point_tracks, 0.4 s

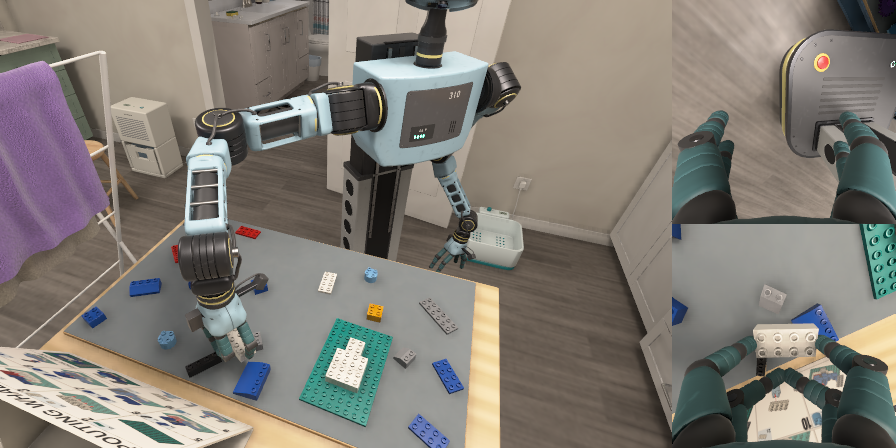R -196 219 662, -4 78 62, 67 48 -56, 56, tips 18 -34 130, 19 38 131, -19 6 124, -19 -5 124. L 447 168 1461, -18 81 55, -88 11 -46, 112, tips 19 66 131, 19 -66 131, -19 -66 131, -19 66 131. Base. Camera 1499, 3 -78 -62
0: (217.2, 300.2, 0.588)
1: (217.6, 329.5, 0.684)
2: (238.7, 357.5, 0.641)
3: (0.018, -0.034, 0.130)
4: (0.019, 0.038, 0.131)
5: (-0.019, 0.006, 0.124)
6: (-0.019, -0.005, 0.124)
10: (457.2, 241.4, 1.394)
11: (433.8, 267.5, 1.430)
12: (458.0, 262.1, 1.491)
13: (0.019, 0.066, 0.131)
14: (0.019, -0.066, 0.131)
15: (-0.019, -0.066, 0.131)
16: (-0.019, 0.066, 0.131)
base: (0.000, 0.000, 0.000)

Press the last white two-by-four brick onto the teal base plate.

0: (290.6, 327.0, 0.550)
1: (279.2, 361.0, 0.636)
2: (309.1, 377.4, 0.614)
3: (0.018, 0.001, 0.118)
4: (0.019, -0.014, 0.108)
5: (-0.019, -0.010, 0.114)
6: (-0.019, 0.011, 0.114)
